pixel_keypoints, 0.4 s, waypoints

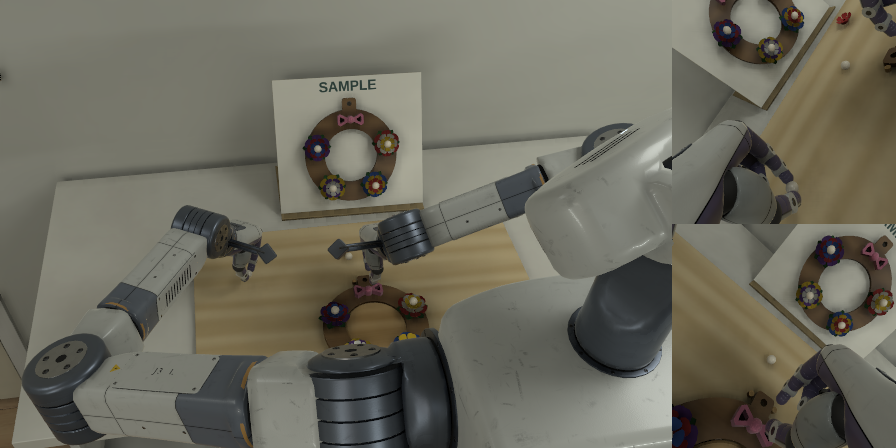R 64 86 1248, -2 70 71, -22 -70 68, 7, tips 15 31 124, 16 63 126, 6 44 71, -10 41 62, -21 39 57. L -160 84 1247, -3 70 71, -35 66 -66, 1, tips 15 -35 124, 16 -58 126, 7 -44 67, -10 -42 59, -21 -41 53. Base. Camera 1006, 3 -70 -71

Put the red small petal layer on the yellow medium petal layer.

R567412571567492565555472569t500489500i499510500m500500503r500500504l500500503 L478545422476622429479611427t501493498i501506498m500500500r500500500l500500500 B500500500
